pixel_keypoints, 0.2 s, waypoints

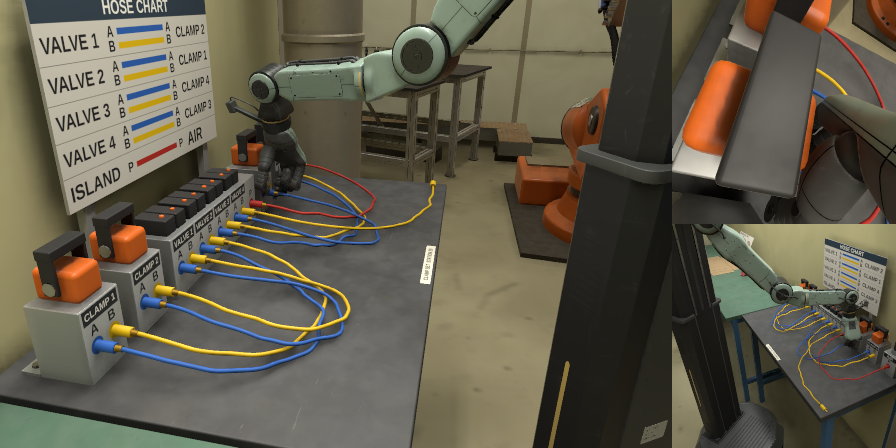R -151 -63 1226, -24 97 3, 47 9 88, 12, tips 22 35 128, 23 79 131, 8 53 86, -13 50 77. Base. Camera 462, 0 -92 -39

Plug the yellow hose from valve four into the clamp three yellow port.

R448379499432454502438456497t500500500i500499500m500500502r500499503 B500500500
